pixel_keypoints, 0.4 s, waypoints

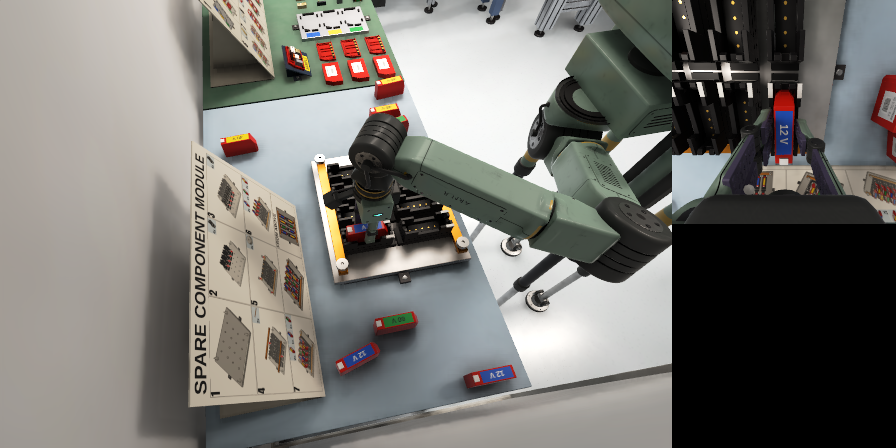R 65 8 735, 2 49 87, 19 85 -49, 29. Base. Camera 1596, -2 -49 -87

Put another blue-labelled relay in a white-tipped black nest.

R543445435534481447540517441
